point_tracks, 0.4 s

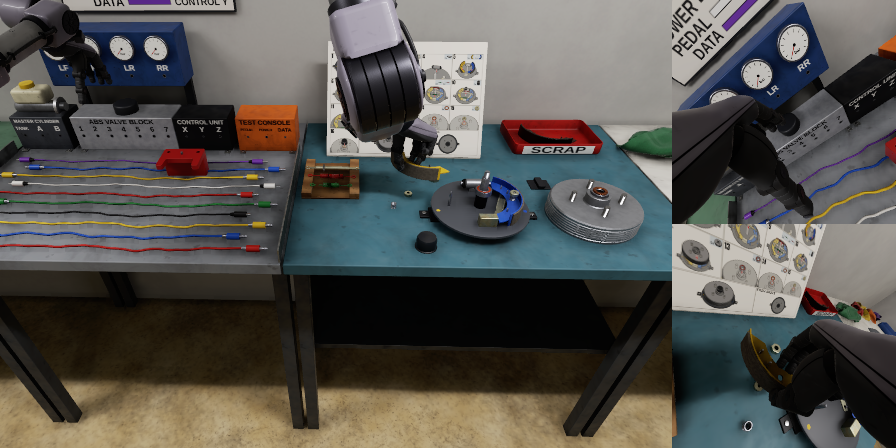R 165 -142 1029, 0 78 63, 76 -41 50, 28, tips 14 25 124, 22 68 125, 5 68 125, -12 42 56, -28 40 51. L -580 -324 1075, 1 78 63, -4 63 -78, 96, tips 15 12 123, 26 -105 124, 5 -106 125, -16 -106 122, -40 -102 103. Base. Camera 635, -1 -78 -63
0: (412.4, 112.4, 0.954)
1: (399.7, 164.8, 1.017)
2: (414.0, 157.7, 1.041)
3: (0.014, 0.025, 0.124)
4: (0.022, 0.068, 0.125)
5: (0.005, 0.068, 0.125)
6: (-0.012, 0.042, 0.056)
7: (-0.028, 0.040, 0.051)
10: (74.0, 35.5, 1.000)
11: (81.1, 97.6, 1.030)
12: (103.3, 78.6, 1.120)
13: (0.015, 0.012, 0.123)
14: (0.026, -0.105, 0.124)
15: (0.005, -0.106, 0.125)
16: (-0.016, -0.106, 0.122)
17: (-0.040, -0.102, 0.103)
base: (0.000, 0.000, 0.000)

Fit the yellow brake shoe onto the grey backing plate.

0: (422.3, 105.3, 0.967)
1: (409.3, 154.2, 1.042)
2: (423.5, 153.6, 1.043)
3: (0.017, 0.046, 0.118)
4: (0.021, 0.057, 0.122)
5: (0.005, 0.057, 0.121)
6: (-0.012, 0.043, 0.056)
7: (-0.027, 0.040, 0.051)
10: (73.9, 35.3, 0.999)
11: (81.0, 97.4, 1.029)
12: (103.3, 78.4, 1.120)
